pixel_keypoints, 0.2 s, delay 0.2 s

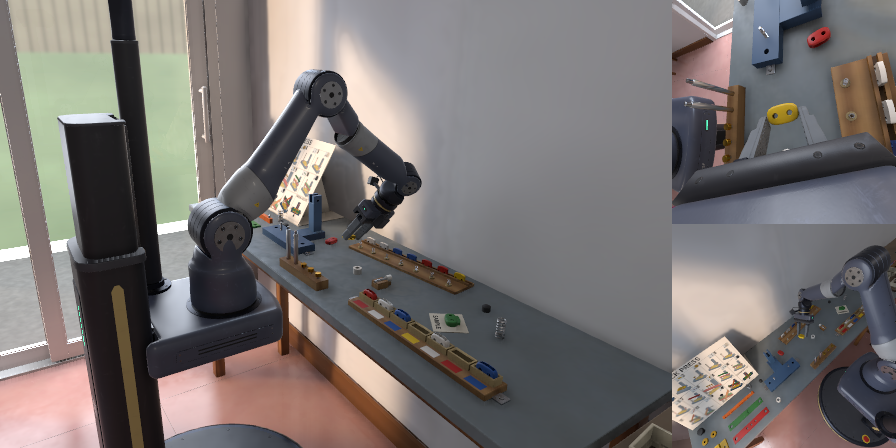R 47 31 1420, -59 66 47, 63 2 78, 43. Base. Camera 570, 2 -95 -32

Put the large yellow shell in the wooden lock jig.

R552486432516515462532527443 B500500500
